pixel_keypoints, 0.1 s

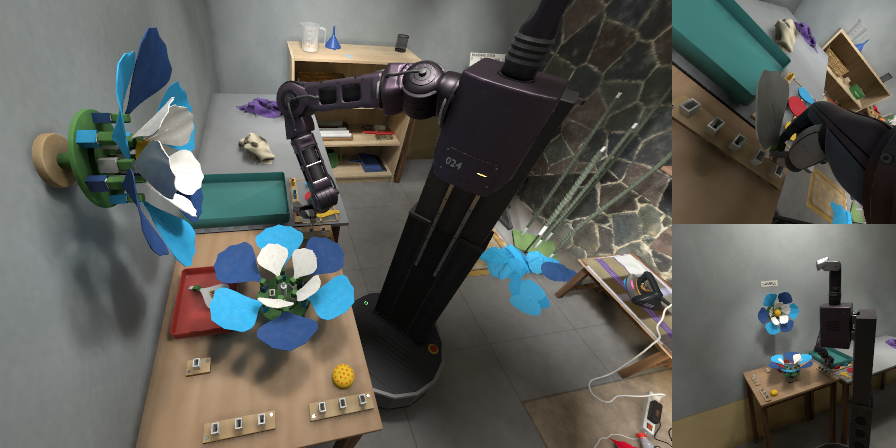R -81 -18 1035, -10 71 70, -19 -70 68, 4, tips 13 27 105, 14 50 106, 5 37 55, -8 34 50, -18 33 45. Base. Camera 809, 10 -71 -70

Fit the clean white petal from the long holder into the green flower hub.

R477447495476490499475486492t500509497i501492497m500501500r499501499l500501499 B500500500
